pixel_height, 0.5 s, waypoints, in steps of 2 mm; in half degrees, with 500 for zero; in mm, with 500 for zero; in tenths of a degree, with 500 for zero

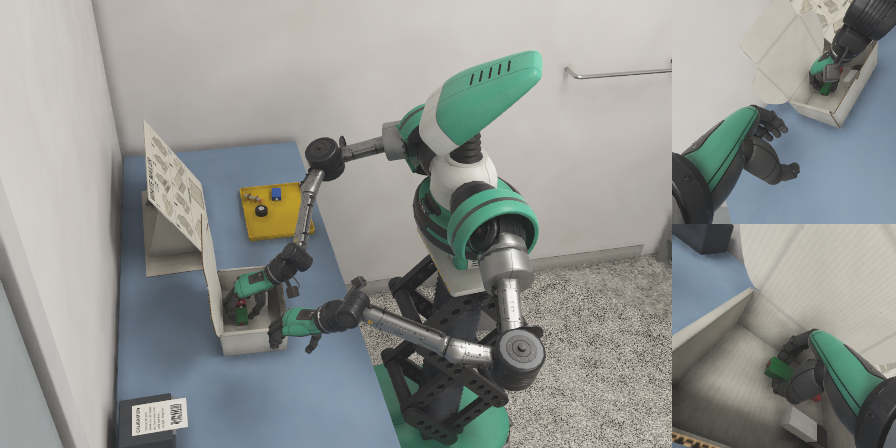R -199 1278 1233, -21 98 -4, -96 -21 -17, 31, tips 16 27 123, 24 72 125, 7 72 125, -10 43 56, -22 42 51. L -54 1149 1027, -16 99 7, 92 17 -36, 52, tips 15 -13 124, 21 -80 125, 4 -80 125, -13 -81 121, -28 -83 109. Base. Camera 2150, 2 62 79, 100 -3 0

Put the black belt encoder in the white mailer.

R247282480502501488513t500490501i500504500m500504500r500498506l500498504 L294341501500500500501t500500500i500500500m500500500r500500500l500500500
